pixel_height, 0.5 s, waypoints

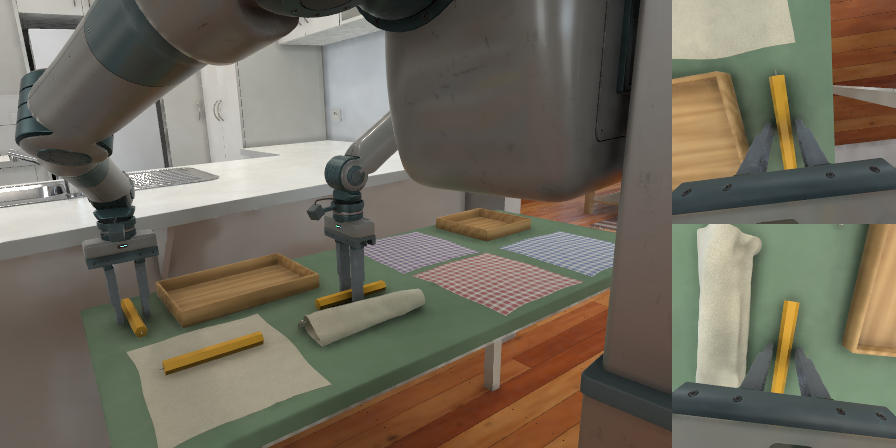R 14 395 928, 0 100 0, -52 0 85, 38. L -439 397 868, 0 100 0, -84 0 -55, 40. Base. Camera 413, -1 25 97, 100 5 0

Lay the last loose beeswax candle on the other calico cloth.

R350291017500500500489 L132313016500500500487 B500500500
